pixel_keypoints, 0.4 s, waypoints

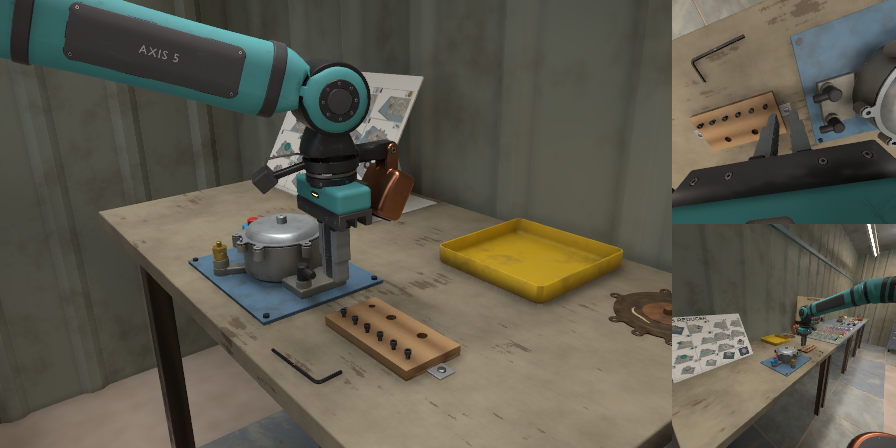R 0 59 764, 4 94 34, -51 -28 82, 16. Base. Camera 383, -5 -94 -34

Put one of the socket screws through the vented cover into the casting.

R507465474518606474503590475 B500500500
